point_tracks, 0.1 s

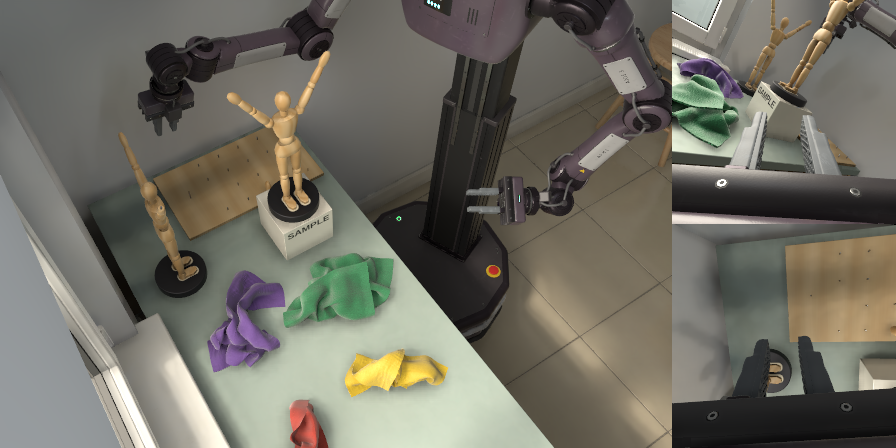R -388 -221 1553, -22 49 84, 82 -37 43, 25. L 326 -55 1622, -99 0 -12, -2 -98 18, 30. Base. Camera 2207, -2 -58 -82
0: (165.4, 91.9, 1.452)
1: (155.5, 129.4, 1.543)
2: (173.8, 123.3, 1.563)
10: (520.0, 200.0, 1.637)
11: (471.1, 189.6, 1.626)
12: (472.3, 210.1, 1.618)
base: (0.000, 0.000, 0.000)

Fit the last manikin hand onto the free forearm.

0: (185.8, 102.2, 1.483)
1: (175.8, 138.0, 1.575)
2: (193.5, 131.7, 1.594)
10: (520.1, 200.1, 1.637)
11: (471.2, 189.6, 1.626)
12: (472.3, 210.1, 1.618)
